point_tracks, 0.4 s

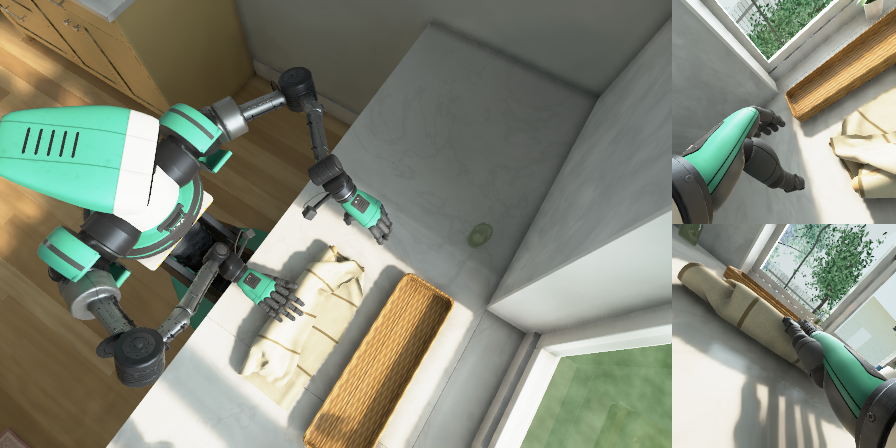R -155 212 1181, 44 56 70, 71 26 -66, 30, tips 56 103 75, 27 143 96, 5 153 102, -18 145 98, -40 125 82. L 76 18 1078, 11 42 90, -83 -46 31, 87, tips 15 4 124, 21 -98 126, 4 -98 125, -12 -97 121, -27 -95 107. Base. Camera 2082, -2 -36 -93
0: (257.0, 277.3, 1.097)
1: (275.6, 293.7, 1.197)
2: (286.4, 300.3, 1.165)
3: (0.056, 0.103, 0.075)
4: (0.027, 0.143, 0.096)
5: (0.005, 0.153, 0.102)
6: (-0.018, 0.145, 0.098)
7: (-0.040, 0.125, 0.082)
10: (361.6, 209.3, 0.970)
11: (346.6, 220.6, 1.095)
12: (381.5, 239.4, 1.062)
13: (0.015, 0.004, 0.124)
14: (0.021, -0.098, 0.126)
15: (0.004, -0.098, 0.125)
16: (-0.012, -0.097, 0.121)
17: (-0.027, -0.095, 0.107)
base: (0.000, 0.000, 0.000)

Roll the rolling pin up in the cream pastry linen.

0: (243.6, 268.3, 1.109)
1: (262.6, 285.3, 1.210)
2: (273.0, 291.6, 1.178)
3: (0.055, 0.104, 0.075)
4: (0.027, 0.143, 0.097)
5: (0.004, 0.153, 0.102)
6: (-0.018, 0.144, 0.098)
7: (-0.040, 0.121, 0.086)
10: (361.7, 209.5, 0.971)
11: (346.7, 220.6, 1.096)
12: (381.7, 239.6, 1.062)
16: (-0.012, -0.097, 0.122)
17: (-0.028, -0.098, 0.105)
